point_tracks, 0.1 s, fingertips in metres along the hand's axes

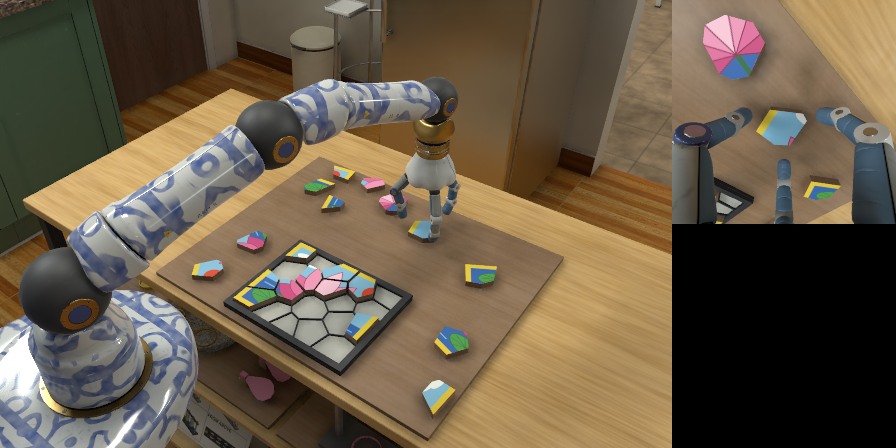R 174 -12 1264, 3 78 63, 91 23 -34, 82, tips 0 -48 147, 42 25 147, -42 25 147. Base. Camera 828, -2 -78 -62
0: (430.1, 164.2, 1.189)
1: (401.1, 210.7, 1.281)
2: (452.3, 223.1, 1.246)
3 thumb: (0.000, -0.048, 0.147)
4 index: (0.042, 0.025, 0.147)
5 middle: (-0.042, 0.025, 0.147)
base: (0.000, 0.000, 0.000)

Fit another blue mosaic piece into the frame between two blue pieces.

0: (430.2, 165.0, 1.190)
1: (401.6, 211.6, 1.282)
2: (452.0, 223.8, 1.248)
3 thumb: (0.000, -0.046, 0.147)
4 index: (0.041, 0.023, 0.147)
5 middle: (-0.041, 0.023, 0.147)
